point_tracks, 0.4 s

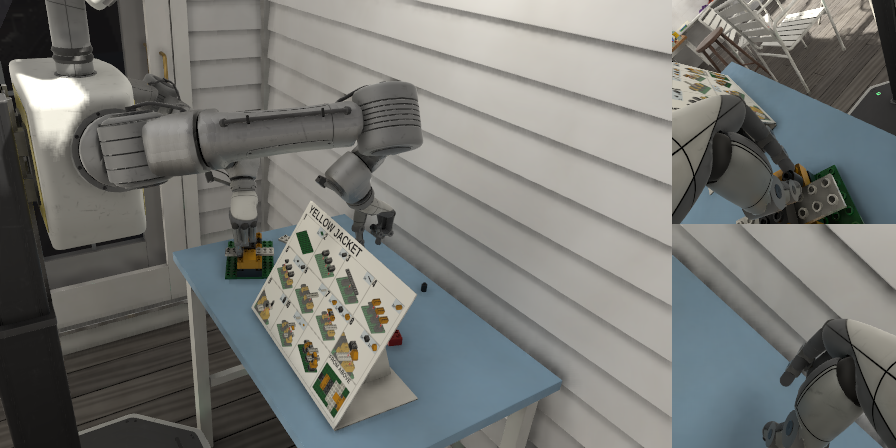R 82 45 1381, -6 89 46, 75 -27 61, 26, tips 14 21 134, 17 80 135, 7 47 80, -11 44 71. L -248 64 1490, -5 89 45, -21 -45 87, 2, tips 16 -37 134, 19 -63 135, 7 -49 68, -11 -47 60. Base. Camera 1572, 6 -89 -46
0: (373.4, 196.5, 1.326)
1: (362.1, 244.7, 1.367)
2: (375.8, 239.2, 1.395)
3: (0.014, 0.021, 0.134)
4: (0.017, 0.080, 0.135)
5: (0.007, 0.047, 0.080)
6: (-0.011, 0.044, 0.071)
10: (237.9, 205.8, 1.436)
11: (238.7, 245.7, 1.500)
12: (239.2, 249.9, 1.480)
13: (0.016, -0.037, 0.134)
14: (0.019, -0.063, 0.135)
15: (0.007, -0.049, 0.068)
16: (-0.011, -0.047, 0.060)
base: (0.000, 0.000, 0.000)

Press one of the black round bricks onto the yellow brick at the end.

0: (373.6, 196.6, 1.326)
1: (362.2, 244.8, 1.367)
2: (375.9, 239.3, 1.395)
5: (0.007, 0.048, 0.079)
6: (-0.011, 0.043, 0.070)
10: (237.9, 207.0, 1.438)
11: (238.7, 247.0, 1.500)
12: (239.2, 250.8, 1.483)
13: (0.022, -0.057, 0.127)
14: (0.020, -0.044, 0.128)
